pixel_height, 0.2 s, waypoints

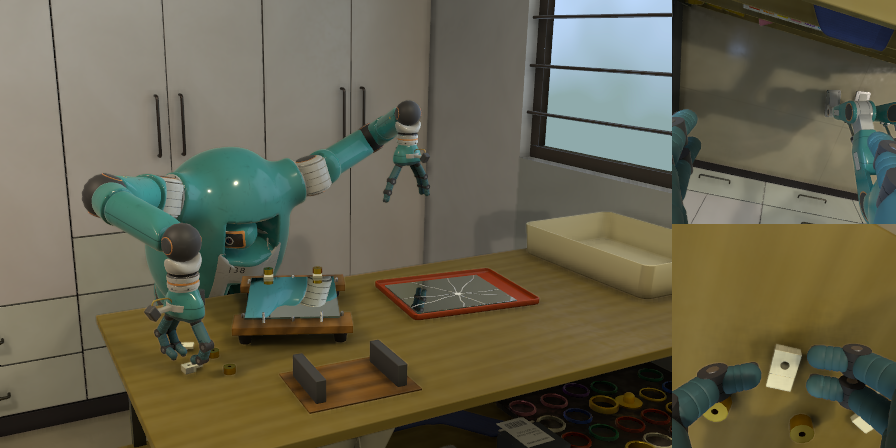R -286 616 1309, -1 100 -1, -79 0 62, 31, tips 0 -24 130, 12 24 131, -12 23 131. L 203 469 2120, 0 100 1, -79 0 -61, 126, tips 0 75 145, 12 -74 147, -12 -74 147. Base. Camera 640, 0 26 97, 100 0 0

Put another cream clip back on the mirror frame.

R186367009500498500500t500500500i500499499m500500500 L405193171 B500500500
